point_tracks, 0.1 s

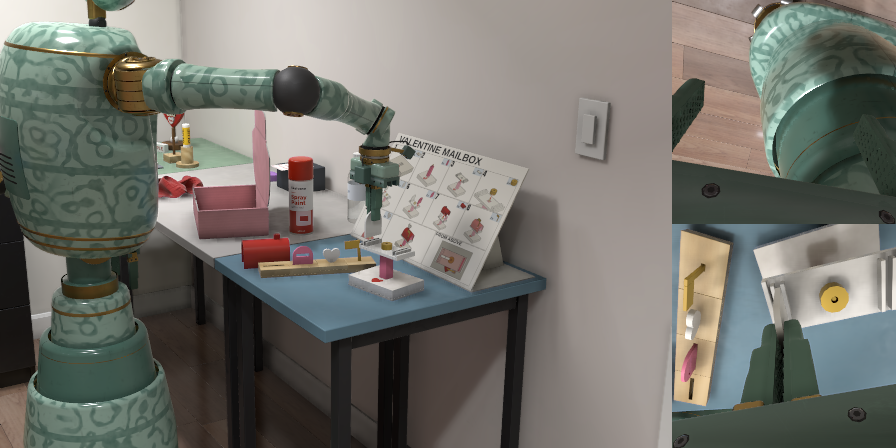R 83 -21 2016, -1 96 28, 64 22 -73, 3. L -533 135 2313, -1 96 28, 55 24 -80, 110. Base. Camera 1484, 0 -96 -28
0: (373.7, 160.0, 1.982)
1: (369.1, 212.4, 2.025)
2: (376.2, 214.6, 2.008)
10: (120.8, 230.8, 2.279)
11: (133.3, 283.9, 2.261)
12: (114.2, 269.3, 2.365)
base: (0.000, 0.000, 0.000)

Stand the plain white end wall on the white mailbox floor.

0: (373.4, 161.1, 1.983)
1: (369.5, 213.6, 2.025)
2: (375.6, 215.5, 2.010)
10: (120.7, 230.7, 2.279)
11: (133.3, 283.8, 2.260)
12: (114.1, 269.3, 2.364)
